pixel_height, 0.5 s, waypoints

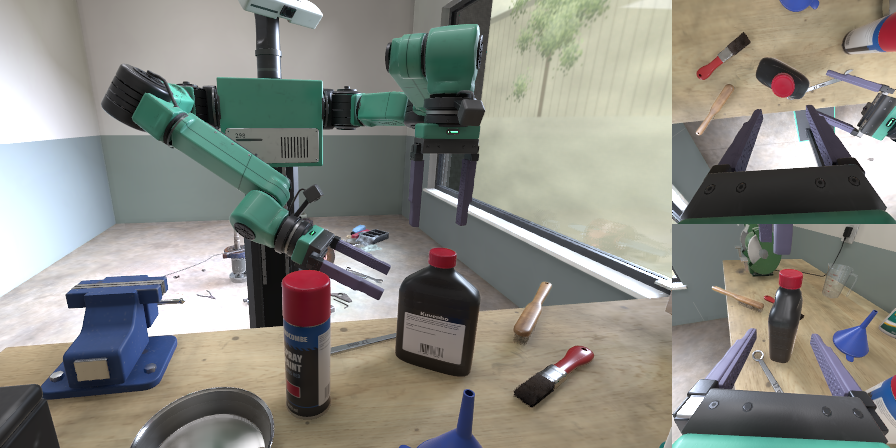R 70 243 518, 90 37 -23, -26 1 -97, 80. L 157 143 521, -1 100 0, -99 0 -13, 64. Camera 375, 0 28 96, 100 -1 0

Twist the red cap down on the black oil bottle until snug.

done
